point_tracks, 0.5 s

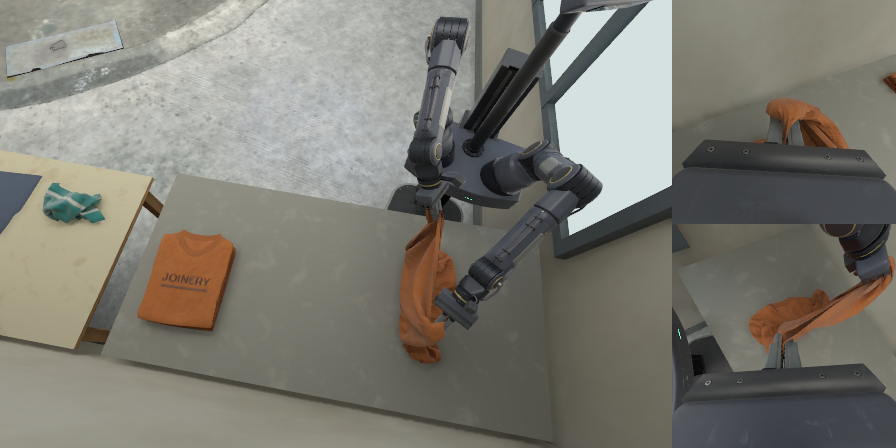R 308 -23 981, 33 76 57, -59 63 -51, 3. L 280 310 924, -54 80 27, -77 -60 21, 4. Base. Camera 2069, 4 -38 -92
0: (430.2, 182.9, 0.913)
1: (438.0, 213.3, 0.986)
2: (434.8, 217.9, 0.975)
10: (460.2, 300.7, 0.892)
11: (429.6, 328.6, 0.926)
12: (436.6, 334.2, 0.921)
base: (0.000, 0.000, 0.000)

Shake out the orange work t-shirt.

0: (415.6, 191.5, 0.965)
1: (423.8, 219.4, 1.040)
2: (421.1, 223.5, 1.030)
10: (449.2, 303.2, 0.934)
11: (420.9, 329.9, 0.971)
12: (426.5, 334.4, 0.966)
